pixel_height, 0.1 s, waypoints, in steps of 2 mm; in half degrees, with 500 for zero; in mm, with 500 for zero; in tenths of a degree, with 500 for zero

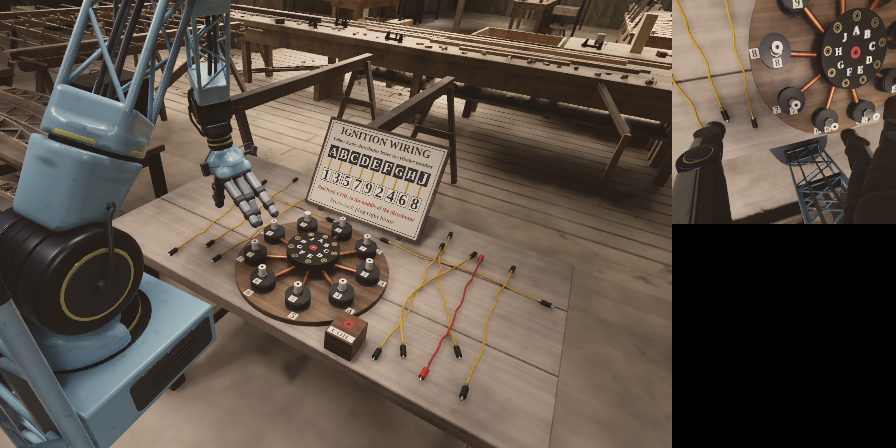R -230 580 897, 16 98 -7, 72 -17 -68, 152, tips 0 -93 176, 30 125 157, 0 90 178, -30 125 157. Base. Camera 1621, 3 56 83, 100 -6 0

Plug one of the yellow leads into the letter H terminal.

R222208519499511504500t500500500i500500500m500500500r500500500 B499500500
